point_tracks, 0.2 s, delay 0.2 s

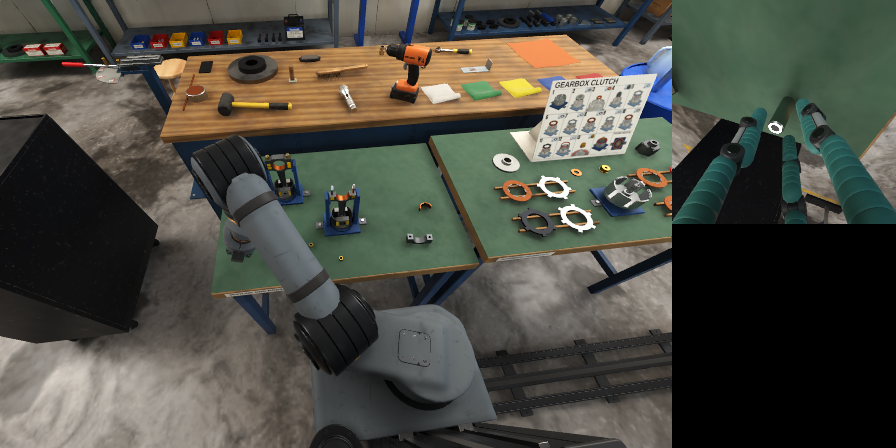R -316 83 902, -36 31 88, 76 64 9, 41. Camera 857, 0 -55 -84
0: (240.7, 238.8, 0.796)
1: (231.5, 242.2, 0.899)
2: (246.1, 254.0, 0.905)

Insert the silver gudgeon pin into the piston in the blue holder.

0: (241.2, 240.5, 0.805)
1: (231.9, 243.6, 0.908)
2: (246.4, 255.2, 0.914)
